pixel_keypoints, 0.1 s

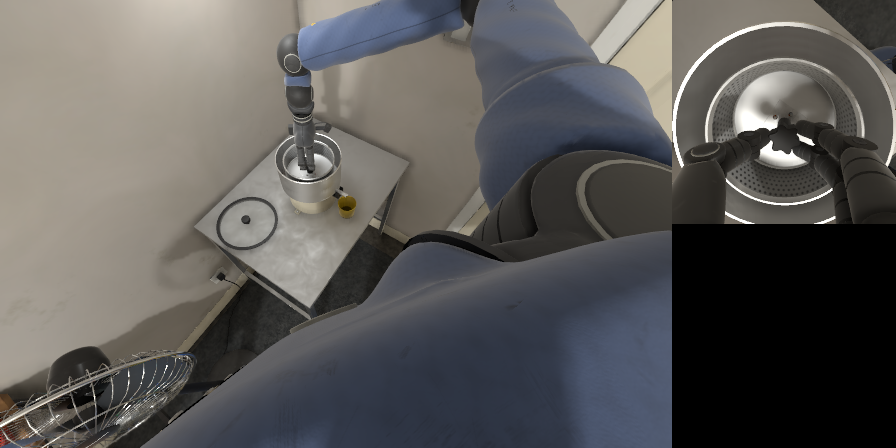R -99 -232 955, 0 48 88, -2 88 -48, 28, tips 0 -28 176, 15 24 177, -15 22 177. Base. Camera 936, 0 -48 -88

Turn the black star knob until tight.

R468365499474399495470409504t500522492i500485495m500487496 B500500500
